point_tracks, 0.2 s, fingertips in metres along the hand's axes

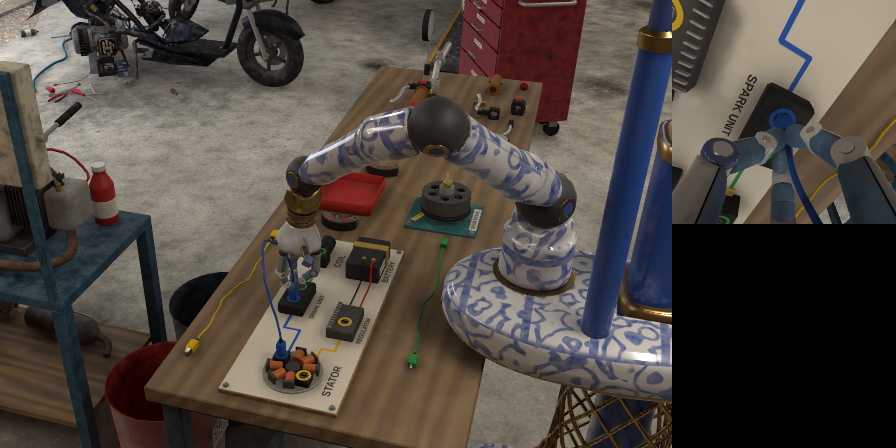R -85 119 1624, -11 84 53, -95 -24 19, 0, tips 0 -6 146, 8 4 146, -8 3 146. Base. Camera 1857, 0 -86 -51
0: (298.6, 232.2, 1.561)
1: (298.1, 282.1, 1.622)
2: (289.0, 279.6, 1.626)
3 thumb: (0.000, -0.006, 0.146)
4 index: (0.008, 0.004, 0.146)
5 middle: (-0.008, 0.003, 0.146)
base: (0.000, 0.000, 0.000)

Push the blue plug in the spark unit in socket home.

0: (298.7, 237.5, 1.566)
1: (299.9, 287.5, 1.627)
2: (288.2, 284.3, 1.632)
3 thumb: (0.000, 0.007, 0.138)
4 index: (-0.011, -0.007, 0.134)
5 middle: (0.011, -0.007, 0.134)
